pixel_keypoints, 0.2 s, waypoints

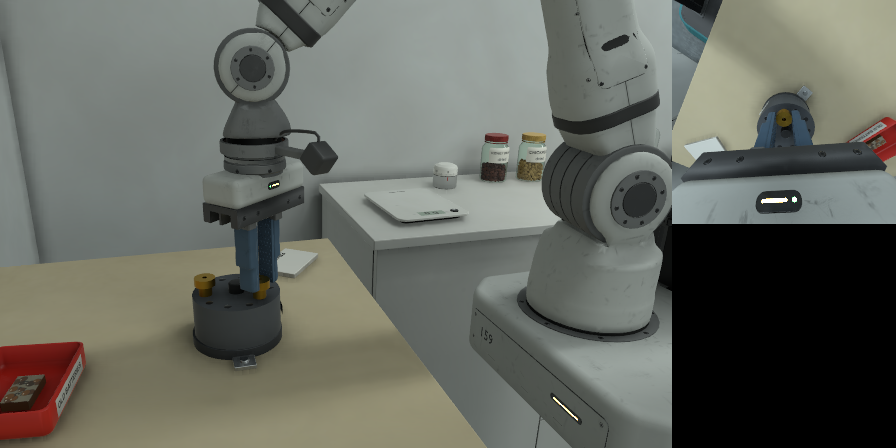R -85 56 622, -1 95 32, -54 27 -80, 21. Base. Camera 343, 1 -95 -32

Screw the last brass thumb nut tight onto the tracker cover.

R420417500436570485410579515 B500500500
